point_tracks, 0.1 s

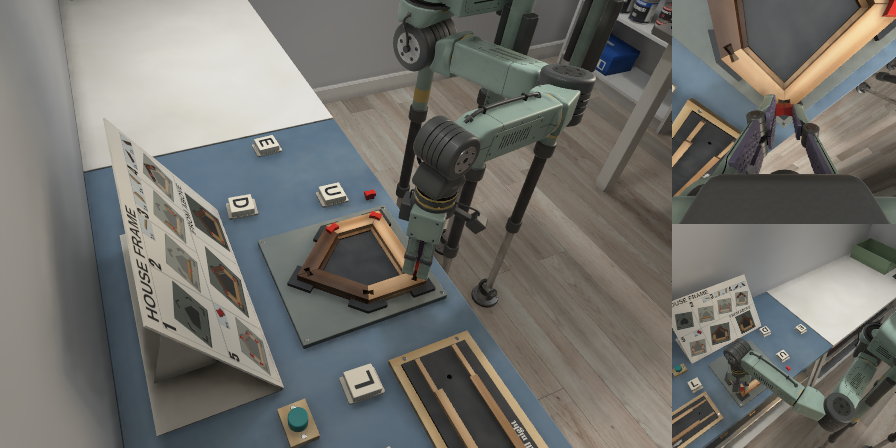R 144 64 892, -4 70 72, 37 -66 66, 21. Base. Camera 755, 4 -70 -72
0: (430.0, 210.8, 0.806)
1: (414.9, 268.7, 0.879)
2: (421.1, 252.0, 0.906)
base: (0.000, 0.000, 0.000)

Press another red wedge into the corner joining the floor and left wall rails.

0: (429.4, 213.2, 0.810)
1: (416.0, 266.3, 0.890)
2: (419.1, 258.1, 0.903)
